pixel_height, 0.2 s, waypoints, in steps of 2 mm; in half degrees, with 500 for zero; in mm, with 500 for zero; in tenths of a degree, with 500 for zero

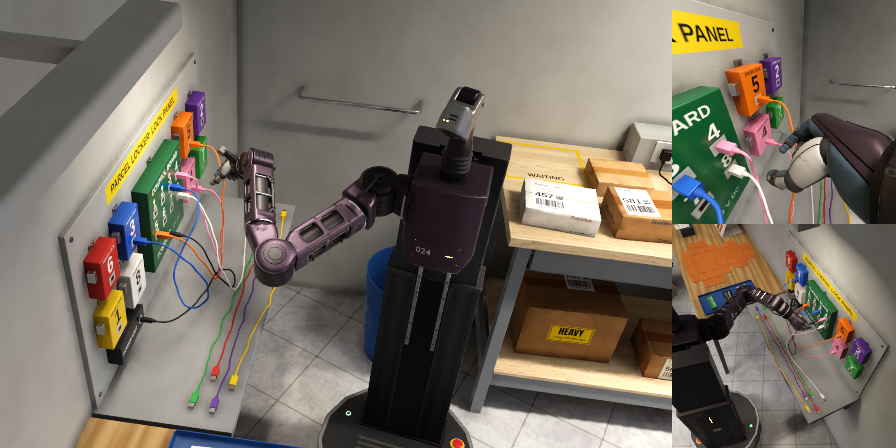R -233 991 1517, -67 74 8, 11 -1 99, 15, tips 12 20 105, 13 59 106, 6 36 62, -9 34 56, -18 33 50. Base. Camera 2152, 5 59 80, 100 -8 0

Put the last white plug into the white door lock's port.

R215177580500501501501t500500500i500500500m500500500r500500500l501500499 B500499501
